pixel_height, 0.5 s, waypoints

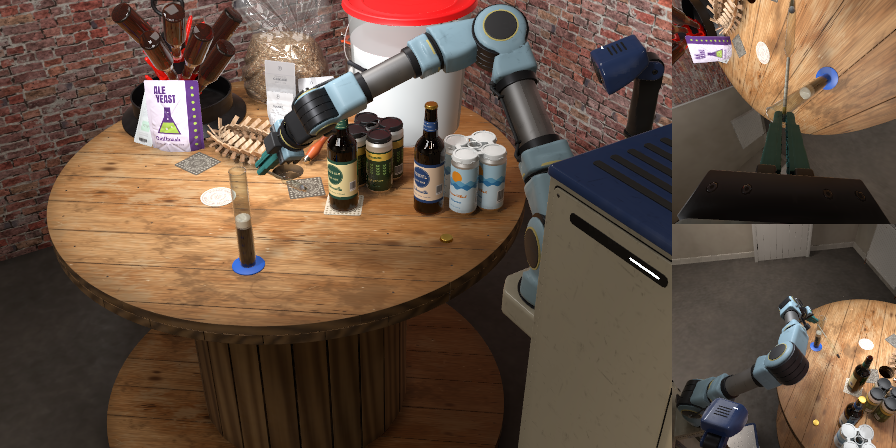R -187 860 1497, -52 73 46, 25 64 -73, 5. Camera 1136, -2 56 83, 100 4 0

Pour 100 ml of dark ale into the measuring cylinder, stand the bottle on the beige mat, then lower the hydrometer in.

R246119379476526527495
